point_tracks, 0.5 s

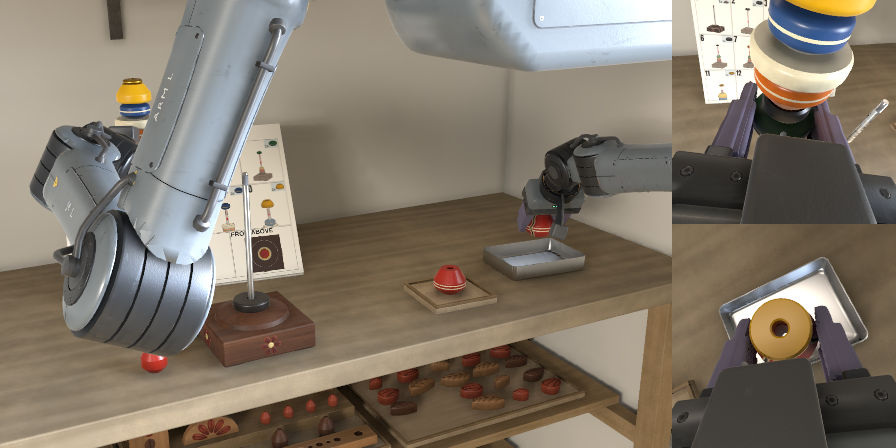R 380 -4 1534, -3 46 89, 100 -4 6, 55. L -271 -82 1143, -2 -5 100, 100 -2 2, 48. Base. Camera 566, -2 -95 -30
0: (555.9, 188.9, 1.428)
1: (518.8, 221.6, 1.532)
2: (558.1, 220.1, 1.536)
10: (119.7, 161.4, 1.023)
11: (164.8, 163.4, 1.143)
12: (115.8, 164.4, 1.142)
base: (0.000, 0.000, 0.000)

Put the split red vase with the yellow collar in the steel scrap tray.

0: (549.3, 210.3, 1.472)
1: (516.1, 240.5, 1.576)
2: (549.4, 239.2, 1.580)
10: (119.7, 160.9, 1.023)
11: (161.3, 162.9, 1.143)
12: (119.4, 163.8, 1.142)
